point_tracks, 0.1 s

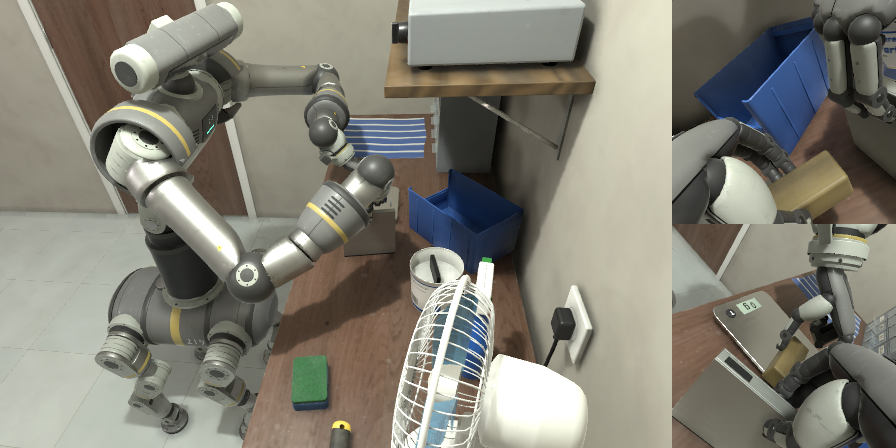R 77 -19 1063, 8 79 61, -2 -61 79, 7, tips 13 31 104, 20 51 105, 5 51 105, -8 35 48, -18 35 43. L 78 -62 1160, 7 92 39, -99 4 9, 27, tips 13 -20 104, 20 -60 105, 5 -60 105, -8 -36 47, -18 -35 43. Camera 763, -8 -79 -61
0: (365.7, 171.5, 0.989)
1: (368.3, 218.6, 1.052)
2: (367.4, 211.7, 1.073)
3: (0.013, 0.031, 0.104)
4: (0.020, 0.051, 0.105)
5: (0.005, 0.051, 0.105)
6: (-0.008, 0.035, 0.048)
7: (-0.018, 0.035, 0.043)
10: (362.9, 153.2, 1.114)
11: (356.2, 199.3, 1.163)
12: (374.4, 198.4, 1.158)
13: (0.013, -0.020, 0.104)
14: (0.020, -0.060, 0.105)
15: (0.005, -0.060, 0.105)
16: (-0.008, -0.036, 0.047)
17: (-0.018, -0.035, 0.043)

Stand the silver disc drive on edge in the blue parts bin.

0: (365.0, 159.2, 0.971)
1: (367.3, 206.7, 1.038)
2: (367.1, 201.6, 1.053)
3: (0.015, 0.055, 0.092)
4: (0.017, 0.039, 0.100)
5: (0.005, 0.039, 0.099)
6: (-0.009, 0.035, 0.047)
7: (-0.018, 0.034, 0.043)
10: (373.0, 136.2, 1.119)
11: (368.3, 182.5, 1.167)
12: (380.6, 182.2, 1.163)
13: (0.015, -0.040, 0.098)
14: (0.019, -0.051, 0.103)
15: (0.005, -0.050, 0.103)
16: (-0.009, -0.035, 0.047)
